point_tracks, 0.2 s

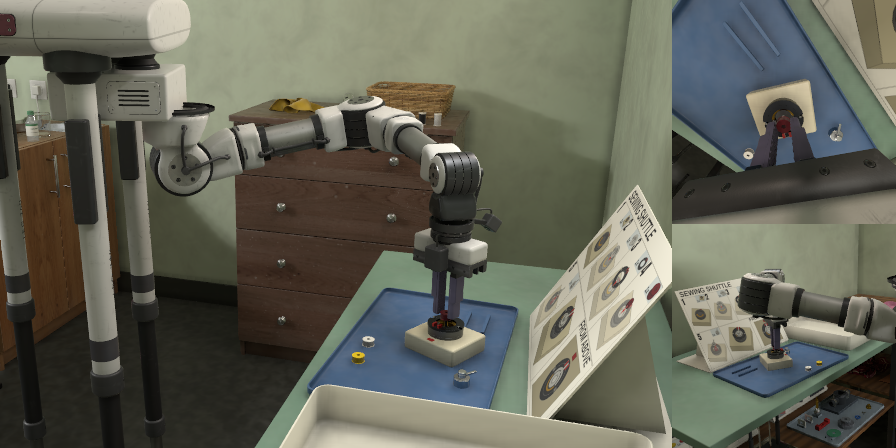R 179 136 1183, -1 95 30, 70 22 -68, 19. Base. Camera 558, 2 -95 -30
0: (449.6, 236.8, 1.147)
1: (435.8, 303.5, 1.196)
2: (455.1, 310.6, 1.170)
base: (0.000, 0.000, 0.000)

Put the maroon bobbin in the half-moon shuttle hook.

0: (449.4, 239.2, 1.149)
1: (440.3, 307.5, 1.191)
2: (450.1, 311.2, 1.178)
